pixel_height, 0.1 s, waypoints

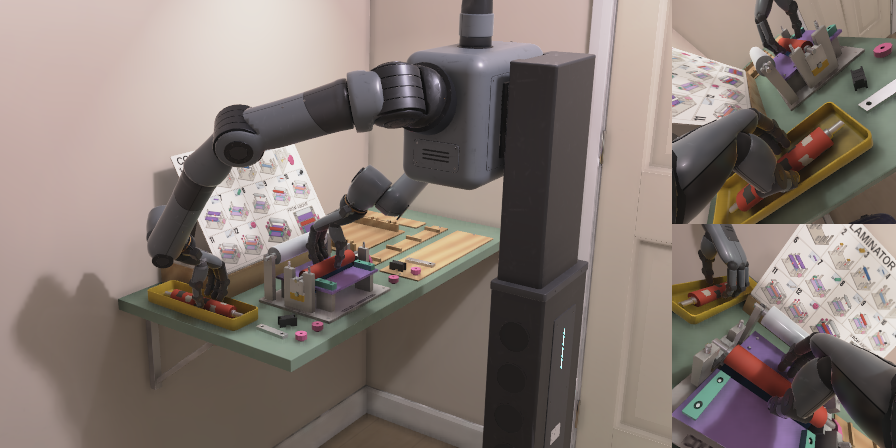R -21 710 1921, 0 100 -1, -81 0 59, 39, tips 17 19 123, 26 74 125, 6 74 124, -15 75 121. L -285 765 1822, -2 100 1, -61 0 -79, 36, tips 17 -21 124, 26 -74 125, 6 -73 125, -15 -73 121. Base. Camera 799, 0 31 95, 100 0 0

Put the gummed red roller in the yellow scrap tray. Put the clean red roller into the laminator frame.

R327249114501501500507t500496500i501504500m500503500r499503500 L207287060500500500503t499502500i500501500m500499500r500499500 B500500500
